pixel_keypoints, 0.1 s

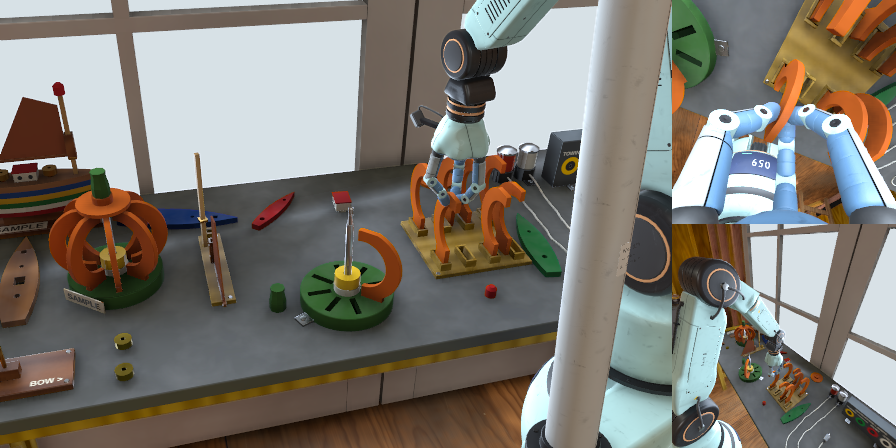R 197 -45 1151, -3 83 55, 96 -13 24, 3, tips 0 -12 146, 5 6 145, -6 6 143. Base. Camera 737, 3 -83 -55

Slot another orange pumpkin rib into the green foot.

R624349491600449489629444495t500531477i470477468m527480473 B500500500
